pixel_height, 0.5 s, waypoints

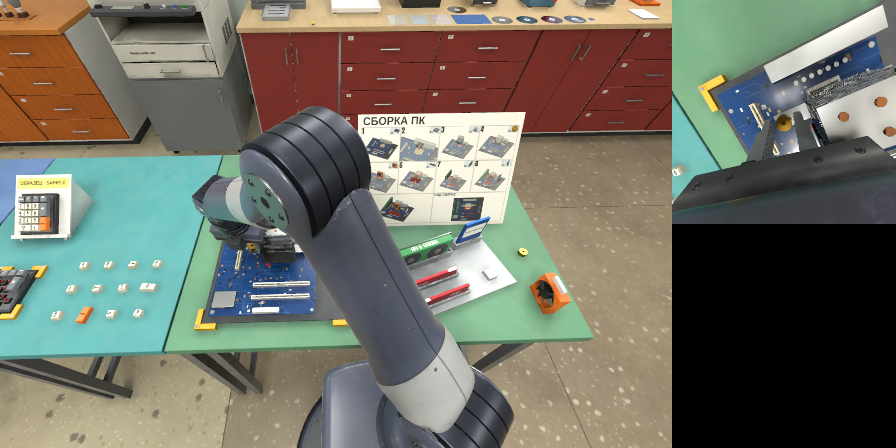R -211 630 424, 3 98 20, 99 -1 -11, 29. Base. Head 0 52. Camera 688, 0 79 62, 100 0 0

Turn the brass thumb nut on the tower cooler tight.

R251243060476478500500 B500500500
